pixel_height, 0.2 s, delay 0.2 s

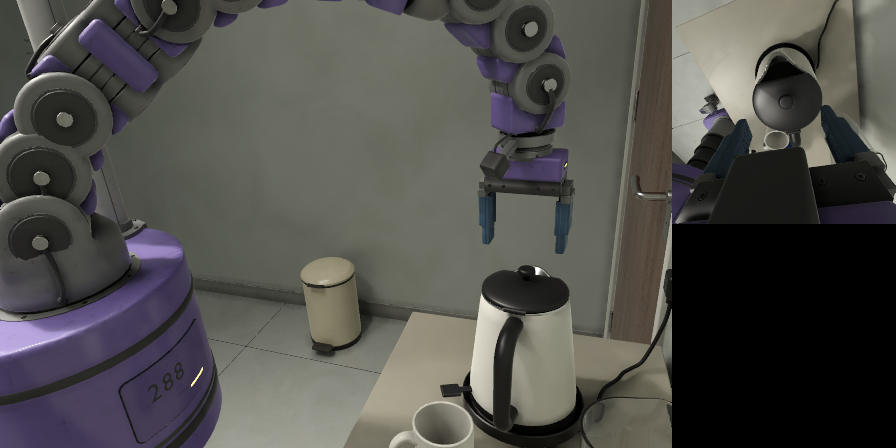R 227 310 617, 1 100 0, 85 0 -53, 87. Camera 603, -5 38 92, 99 12 0

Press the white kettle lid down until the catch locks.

R507208340500500500507
